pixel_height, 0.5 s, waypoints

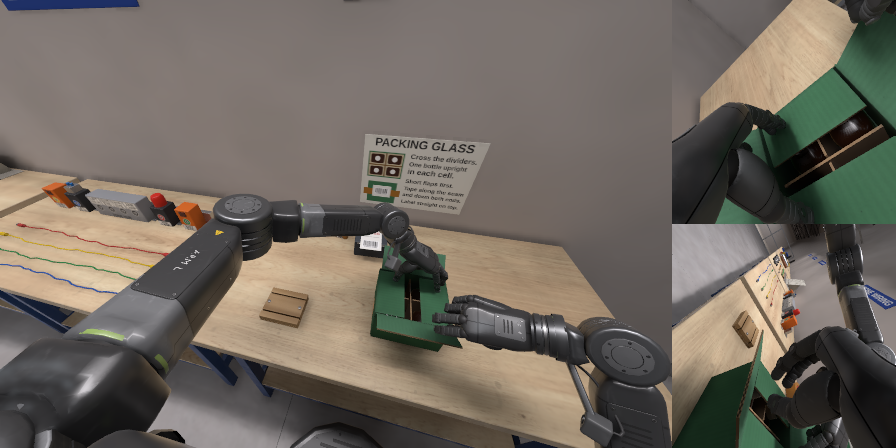R 224 454 214, -29 83 48, -92 -37 8, 13, tips 15 33 125, 24 62 126, 6 61 126, -10 40 66, -22 39 60. L 218 518 368, 0 100 6, -97 -1 23, 94, tips 15 5 124, 24 -104 125, 7 -105 125, -10 -40 67, -21 -39 60. Base. Head 13 40. Camera 656, 0 64 77, 100 0 0

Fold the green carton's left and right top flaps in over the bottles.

R441361151503478503499t500500499i500500500m500500500r500500500l500500500 L413282133500500501499t502500500i500500500m499501500r500500500l500500500 B500500500 E500500
